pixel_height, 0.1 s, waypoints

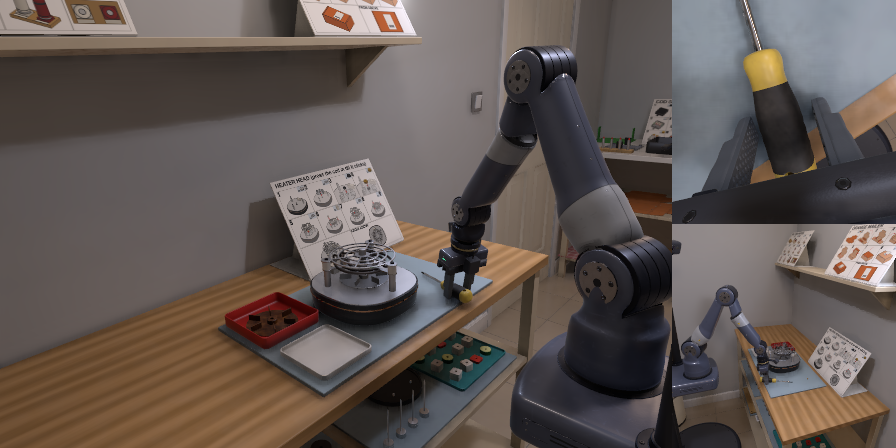R 273 545 1077, -7 98 17, 92 0 40, 46. Base. Camera 571, -2 31 95, 100 5 0

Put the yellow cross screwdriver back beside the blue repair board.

R457291024483500493500 B500500500
